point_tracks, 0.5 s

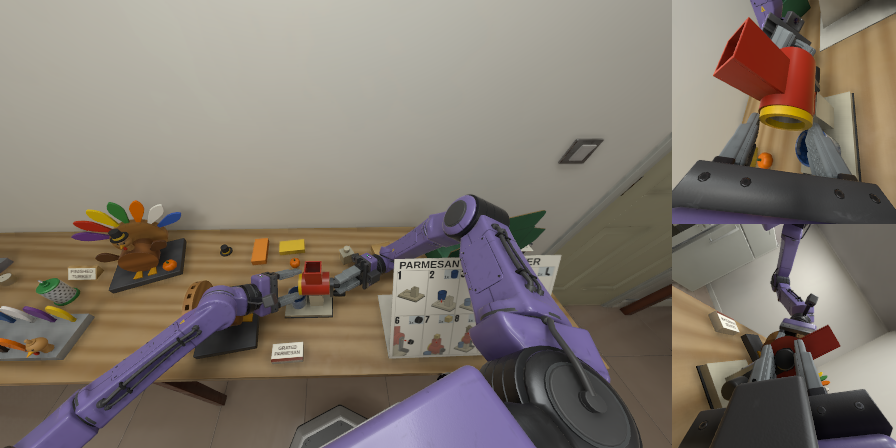R 13 171 640, -81 28 -52, 0 -88 -47, 27. L -114 171 641, 69 -6 72, 2 100 7, 59. Base. Camera 1547, 0 -71 -71
0: (370.0, 266.9, 0.702)
1: (339.4, 289.0, 0.651)
2: (339.5, 276.4, 0.629)
10: (255.3, 295.0, 0.554)
11: (295.5, 296.3, 0.643)
12: (294.7, 269.3, 0.638)
base: (0.000, 0.000, 0.000)

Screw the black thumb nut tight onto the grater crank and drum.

0: (371.0, 262.2, 0.690)
1: (339.7, 287.9, 0.661)
2: (339.9, 277.3, 0.619)
10: (256.0, 282.2, 0.559)
11: (295.1, 295.8, 0.631)
12: (295.9, 270.8, 0.652)
